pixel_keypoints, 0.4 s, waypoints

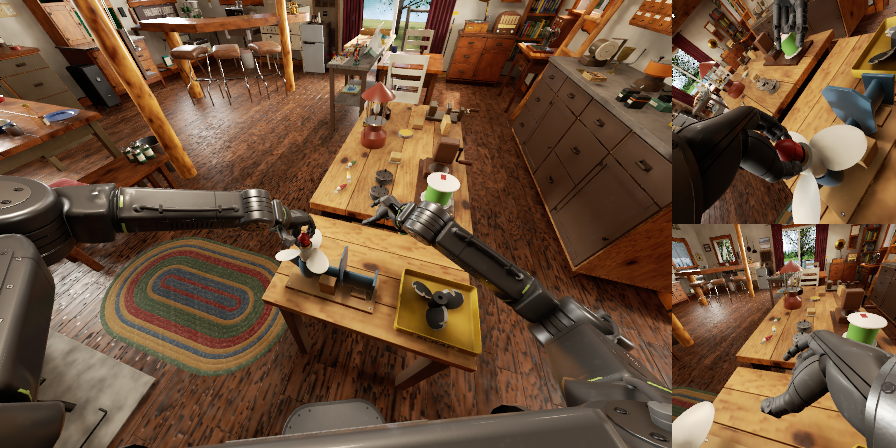R 95 -30 623, -65 27 71, 40 -68 61, 40, tips 13 3 104, 13 75 105, 5 37 62, -8 34 55, -18 33 50. L -89 41 621, 0 67 74, -62 59 -52, 27, tips 14 -19 105, 19 -59 105, 5 -58 106, -8 -36 47, -18 -35 43. Base. Camera 715, -1 -67 -74

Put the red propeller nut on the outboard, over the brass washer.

R570460500529492504536473496t500500500i500500500m500500500r500500500l500500500 L462474499459531491475510506t499508500i500490500m500490499r500501503l500501503
